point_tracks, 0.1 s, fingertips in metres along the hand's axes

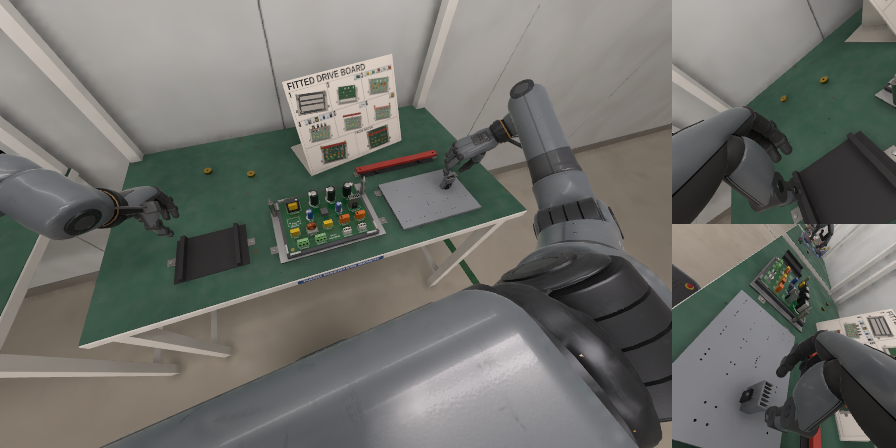R 380 -175 721, -6 40 91, -99 9 -10, 23, tips 17 19 123, 26 74 125, 6 44 75, -13 40 67. L -387 -3 518, 0 55 83, 31 79 -53, 35, tips 17 -21 124, 26 -72 125, 6 -72 125, -13 -40 66. Base. Head -21 56. Camera 578, 0 -56 -83
0: (476.9, 141.1, 0.611)
1: (459.5, 168.1, 0.723)
2: (446.9, 169.0, 0.718)
3 thumb: (0.017, 0.019, 0.123)
4 index: (0.026, 0.074, 0.125)
5 middle: (0.006, 0.044, 0.075)
6 ring: (-0.013, 0.040, 0.067)
10: (127.9, 185.7, 0.418)
11: (166.7, 231.2, 0.504)
12: (168.8, 212.5, 0.532)
13 thumb: (0.017, -0.021, 0.124)
14 index: (0.026, -0.072, 0.125)
15 middle: (0.006, -0.072, 0.125)
16 ring: (-0.013, -0.040, 0.066)
base: (0.000, 0.000, 0.000)
head: (-0.371, 0.981)

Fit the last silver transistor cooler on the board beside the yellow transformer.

0: (476.1, 142.0, 0.614)
1: (459.0, 168.8, 0.725)
2: (446.5, 169.7, 0.721)
3 thumb: (0.017, 0.019, 0.124)
6 ring: (-0.013, 0.041, 0.067)
10: (127.8, 185.8, 0.418)
11: (166.7, 231.2, 0.503)
12: (168.7, 212.5, 0.532)
13 thumb: (0.017, -0.022, 0.124)
15 middle: (0.006, -0.071, 0.125)
head: (-0.370, 0.981)
